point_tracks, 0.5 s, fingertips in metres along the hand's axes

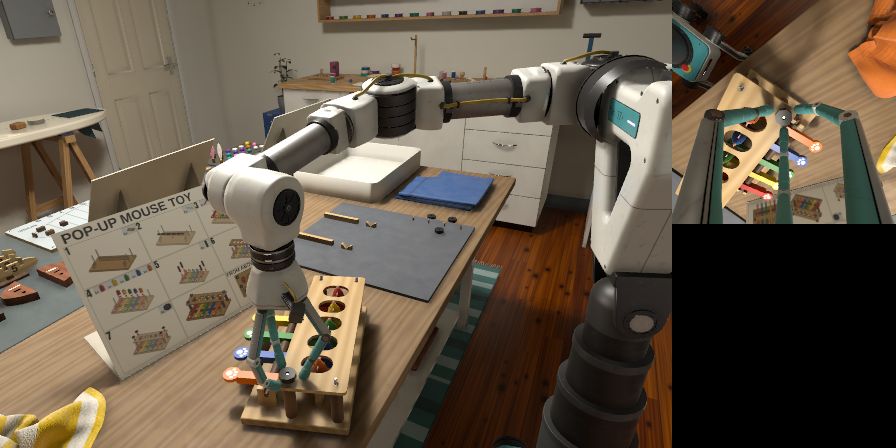R -76 233 685, 4 90 43, -100 0 8, 36, tips 0 -24 199, 21 12 199, -21 12 199. Base. Camera 612, -4 -90 -44
0: (278.7, 309.4, 0.633)
1: (303.8, 372.5, 0.682)
2: (268.4, 371.6, 0.687)
3 thumb: (0.000, -0.024, 0.199)
4 index: (0.021, 0.012, 0.199)
5 middle: (-0.021, 0.012, 0.199)
base: (0.000, 0.000, 0.000)

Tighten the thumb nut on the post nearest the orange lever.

0: (278.8, 310.1, 0.633)
1: (295.5, 370.5, 0.688)
2: (276.9, 374.7, 0.682)
3 thumb: (0.000, -0.017, 0.199)
4 index: (0.014, 0.008, 0.199)
5 middle: (-0.014, 0.008, 0.199)
